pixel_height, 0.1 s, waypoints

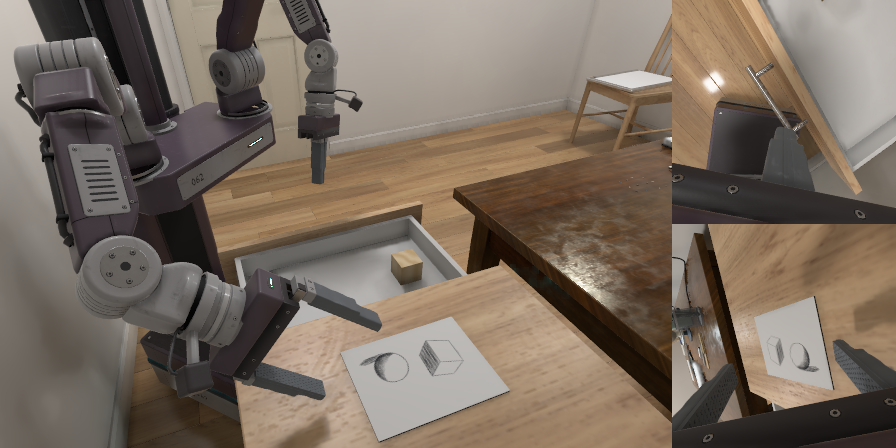R -16 403 310, 78 62 11, -59 78 -21, 110. L -65 429 825, -10 97 -23, -43 -25 -87, 0. Camera 594, -3 56 83, 100 5 0

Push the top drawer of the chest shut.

R324334235502500498500 L317203098494500502500
